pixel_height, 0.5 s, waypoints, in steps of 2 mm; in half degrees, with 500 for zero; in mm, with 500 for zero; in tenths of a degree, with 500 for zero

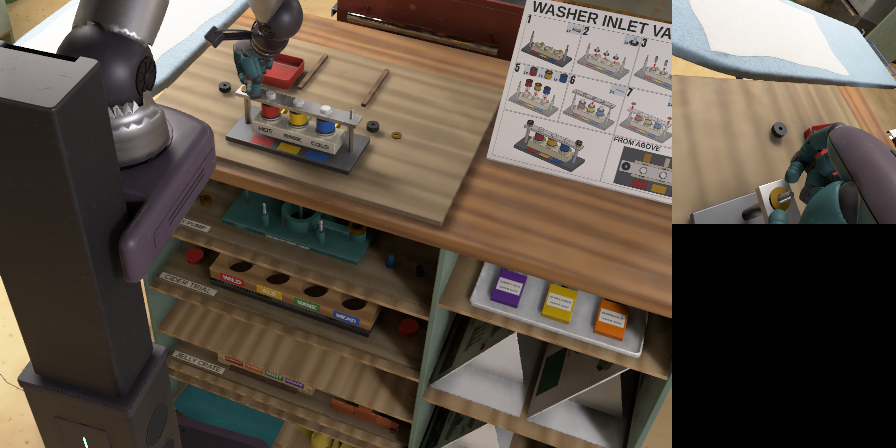R -137 877 1299, -4 100 -3, -38 1 92, 14, tips 17 26 107, 17 67 108, 7 43 71, -10 41 61, -22 40 54. Base. Camera 1856, 2 68 73, 100 -3 0

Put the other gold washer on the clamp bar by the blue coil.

R249072509500500500502t500499500i500500500m500500504r500500503l501498505 B500500500
